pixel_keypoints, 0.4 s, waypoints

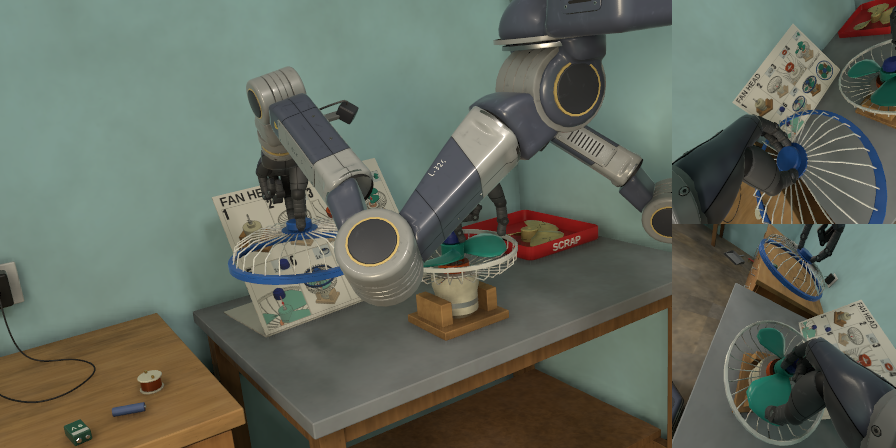R 261 15 1269, 11 96 26, -99 14 -8, 42, tips 15 4 124, 18 79 126, 7 43 74, -10 40 66, -21 39 59. L -61 -9 1124, 12 96 26, 15 24 -96, 33, tips 16 -22 124, 24 -71 126, 6 -71 125, -10 -43 56, -22 -42 51. Base. Camera 541, -12 -96 -25

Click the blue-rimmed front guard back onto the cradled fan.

R623415512645504515610514508t500500500i499517499m500500499r500500500l500500500 L452382501463494508460486494t503462485i497521494m500519492r500500500l501501501 B500500500
